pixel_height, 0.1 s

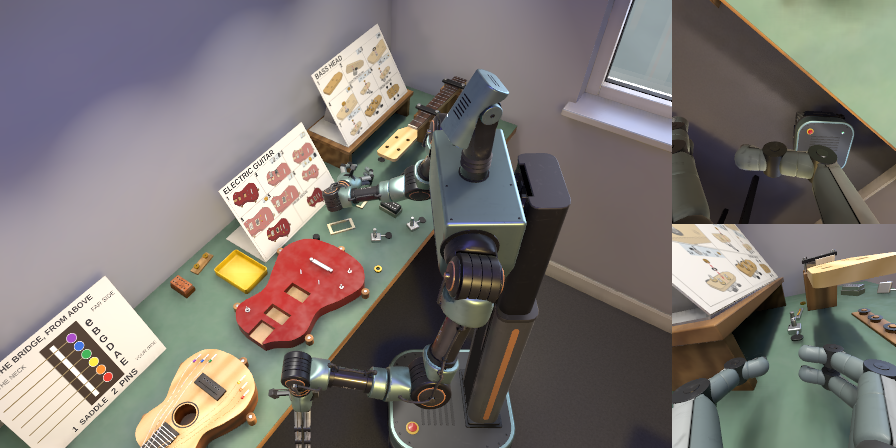R 15 1427 1562, 43 21 88, 87 17 -47, 28, tips 0 -23 130, 12 22 131, -12 22 131. L -161 1434 620, 0 100 0, 3 0 100, 55, tips 0 -28 107, 12 -100 131, -12 -100 131. Base. Camera 1497, -4 74 67, 100 6 0

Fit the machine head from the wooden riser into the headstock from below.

R361169057497501485501t500501500i500500500m500500500 L305411062500500500501t500500500i500500500m500500500 B500500500
